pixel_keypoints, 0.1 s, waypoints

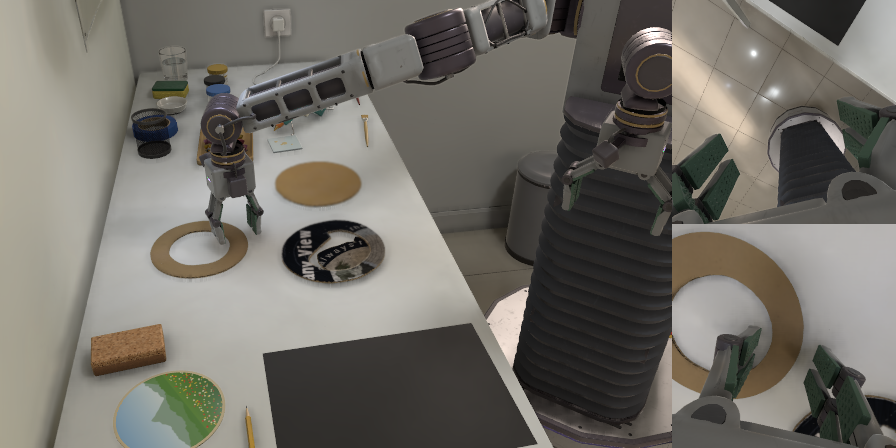R -198 5 1297, 1 84 55, 89 -26 37, 62. L 407 -14 964, 1 83 56, -84 -30 45, 112. Camera 1505, -1 -83 -56

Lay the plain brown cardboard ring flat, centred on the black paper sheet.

R394423500 L793374501729465501821503501
